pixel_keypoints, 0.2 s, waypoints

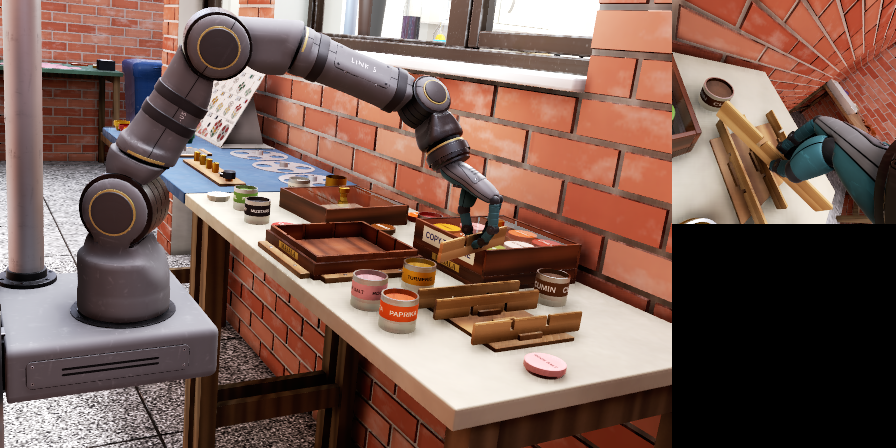R 205 23 1058, -8 97 25, 77 22 -60, 1, tips 13 33 104, 18 46 106, 3 46 105. Base. Camera 1175, 9 -96 -25

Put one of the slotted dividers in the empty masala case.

R622389538607502535617505541t502510496i499493498m500497498 B500500500
